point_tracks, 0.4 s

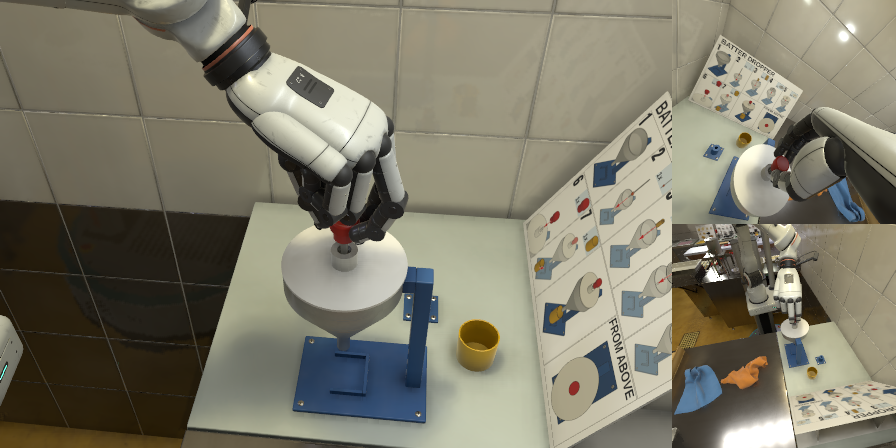R 7 -8 729, 7 75 66, 95 16 -28, 21, tips 22 45 176, 34 87 178, 9 88 178, -15 61 80, -31 60 72. Base. Camera 1621, -1 -74 -67
0: (334.3, 119.6, 0.650)
1: (323.8, 212.8, 0.734)
2: (360.2, 218.9, 0.723)
3: (0.022, 0.045, 0.176)
4: (0.034, 0.087, 0.178)
5: (0.009, 0.088, 0.178)
6: (-0.015, 0.061, 0.080)
7: (-0.031, 0.060, 0.072)
base: (0.000, 0.000, 0.000)

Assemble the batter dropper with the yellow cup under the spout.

0: (334.2, 126.2, 0.655)
1: (330.4, 219.1, 0.737)
2: (353.4, 223.0, 0.730)
3: (0.025, 0.076, 0.165)
4: (0.031, 0.072, 0.173)
5: (0.009, 0.073, 0.172)
6: (-0.015, 0.061, 0.079)
